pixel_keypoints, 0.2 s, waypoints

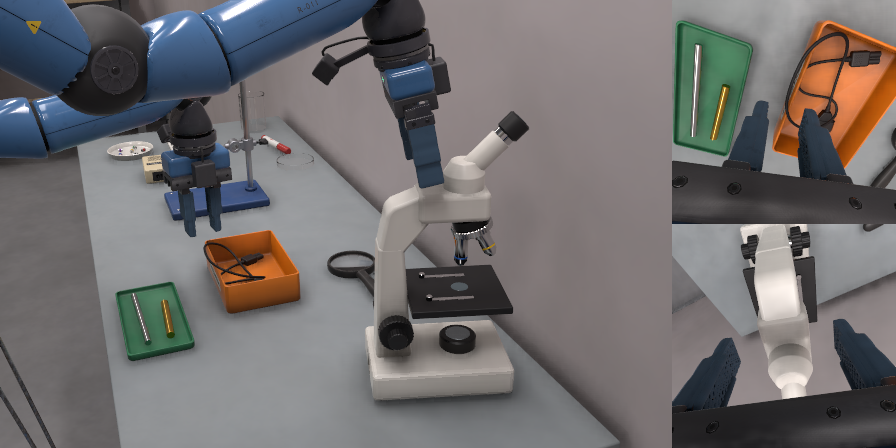R 103 -75 913, 23 88 41, -7 -41 91, 88. L -211 1 1217, 3 91 40, 89 -21 42, 30. Base. Camera 1411, -3 -91 -41

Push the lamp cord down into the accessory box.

R565259500 L358402518380503515351511520
